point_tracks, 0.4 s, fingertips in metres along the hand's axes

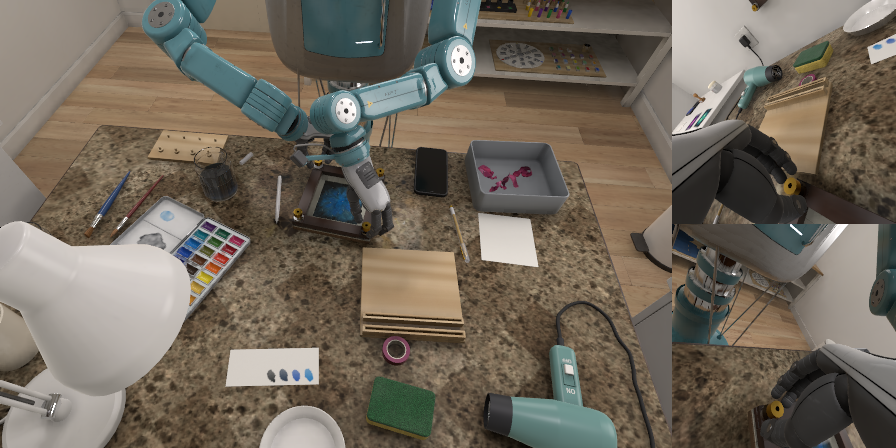R -40 -143 887, 0 60 80, 84 -44 32, 24, tips 15 27 125, 24 66 126, 6 66 125. L 59 0 778, 0 60 80, -68 -59 44, 24, tips 15 -28 124, 24 -66 126, 6 -66 125. Base. Camera 672, 0 -60 -80
0: (314.7, 114.5, 0.791)
1: (308.6, 162.6, 0.880)
2: (325.6, 154.9, 0.894)
3 thumb: (0.015, 0.027, 0.125)
4 index: (0.024, 0.066, 0.126)
5 middle: (0.006, 0.066, 0.125)
10: (369.2, 180.6, 0.682)
11: (357.3, 216.5, 0.788)
12: (373.3, 229.7, 0.768)
13 thumb: (0.015, -0.028, 0.124)
14 index: (0.024, -0.066, 0.126)
15 middle: (0.006, -0.066, 0.125)
base: (0.000, 0.000, 0.000)

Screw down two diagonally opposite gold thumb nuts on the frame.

0: (314.5, 114.2, 0.792)
1: (309.8, 161.6, 0.882)
2: (324.0, 155.3, 0.893)
3 thumb: (0.015, 0.033, 0.125)
4 index: (0.024, 0.060, 0.126)
5 middle: (0.006, 0.061, 0.125)
10: (368.4, 180.6, 0.682)
11: (357.9, 217.4, 0.786)
12: (371.2, 228.5, 0.770)
13 thumb: (0.015, -0.033, 0.124)
14 index: (0.024, -0.059, 0.125)
15 middle: (0.006, -0.061, 0.125)
